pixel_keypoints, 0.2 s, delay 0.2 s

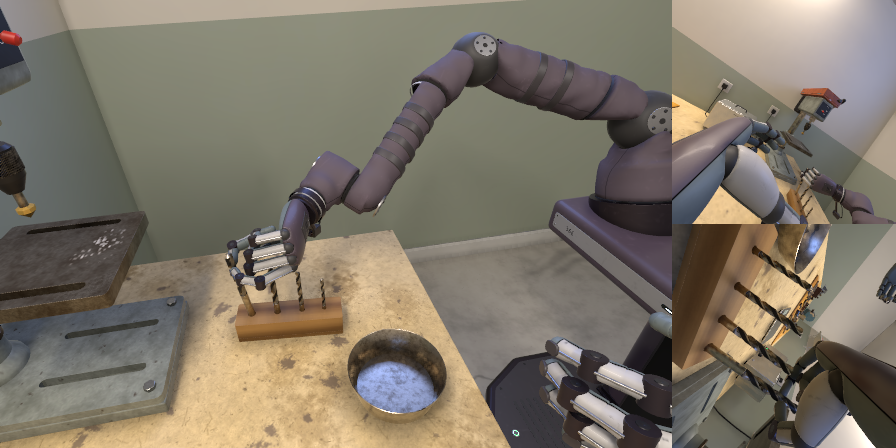R -163 68 566, -91 35 -23, 40 59 -70, 0, tips 16 29 122, 17 50 123, 7 38 65, -9 37 58, -23 35 52. L 208 85 276, -46 -29 84, 88 -6 47, 114, tips 15 24 137, 21 -109 141, 4 -109 141, -13 -110 136, -28 -111 118. Camera 519, -4 -83 -55

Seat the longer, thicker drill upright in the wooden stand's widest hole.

R471523534396552521398562526t501505497i502490495m500499500r500499500l500500500 L930872500827648500729703499
